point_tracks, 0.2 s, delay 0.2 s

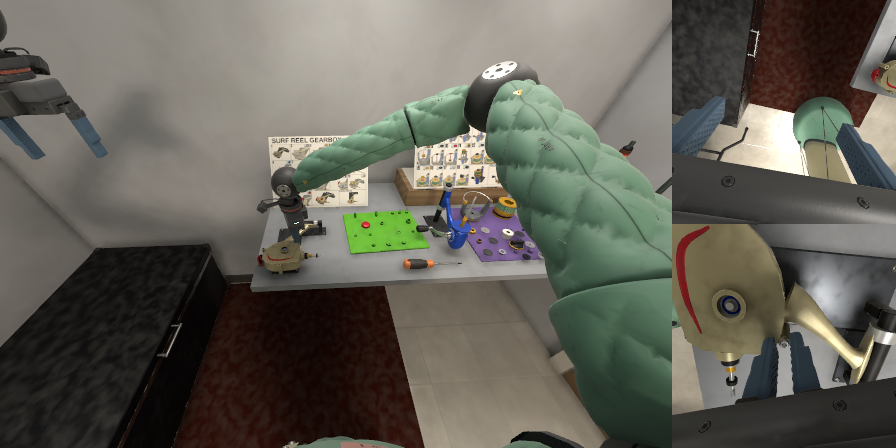R -135 43 774, 0 75 66, -36 -61 70, 14. L -533 -144 456, 0 75 66, 100 -4 5, 110. Base. Head -4 41. Camera 1426, 0 -75 -66
0: (290.4, 207.3, 0.695)
1: (296.2, 239.1, 0.762)
2: (293.8, 232.6, 0.785)
10: (9.5, 79.6, 0.377)
11: (100.4, 149.2, 0.459)
12: (30.8, 151.0, 0.452)
base: (0.000, 0.000, 0.000)
head: (-0.070, 0.724)

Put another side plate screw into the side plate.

0: (300.1, 199.4, 0.694)
1: (306.0, 231.5, 0.763)
2: (301.2, 225.9, 0.784)
10: (9.2, 79.7, 0.377)
11: (100.2, 149.3, 0.459)
12: (30.5, 151.1, 0.452)
